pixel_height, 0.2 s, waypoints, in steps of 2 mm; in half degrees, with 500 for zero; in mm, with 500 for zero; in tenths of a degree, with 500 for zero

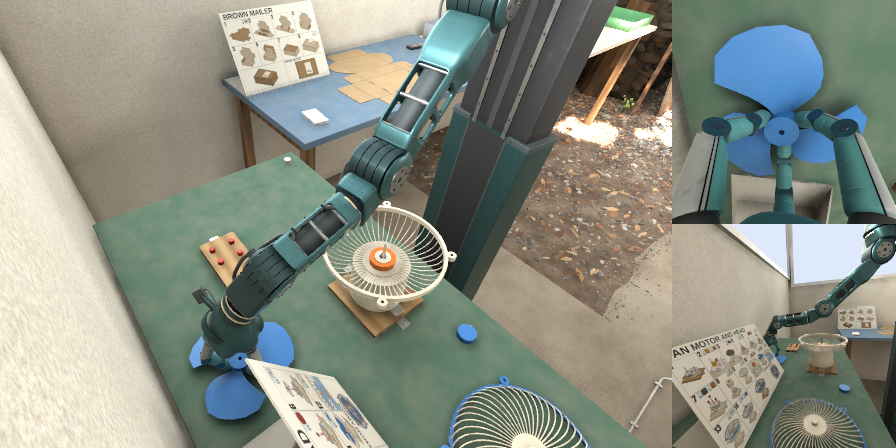R -144 675 327, 0 100 0, 94 0 34, 32, tips 0 -27 152, 20 11 152, -20 12 152. Base. Camera 1479, 3 69 72, 100 -5 0

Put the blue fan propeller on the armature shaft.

R240350417500500500485t500510496i487493494m513493494 B500500500
